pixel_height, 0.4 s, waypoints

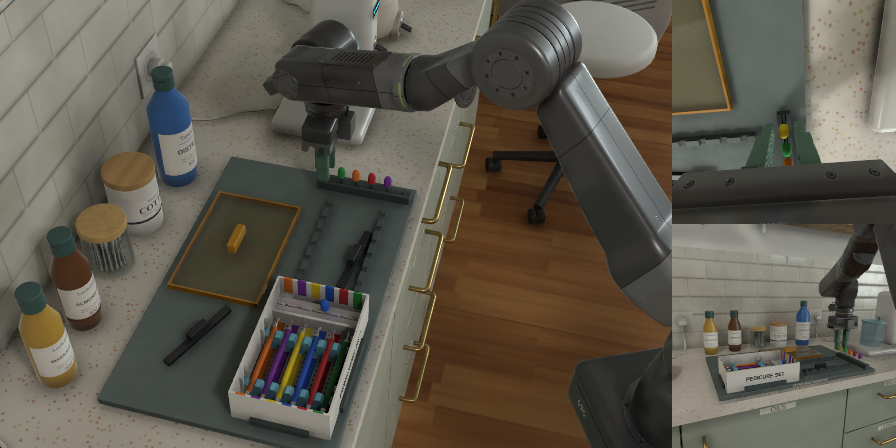R -15 952 1098, 0 100 0, 27 0 96, 24. Base. Camera 1007, 0 70 71, 100 0 0

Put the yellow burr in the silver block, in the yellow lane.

R325166055500500500476
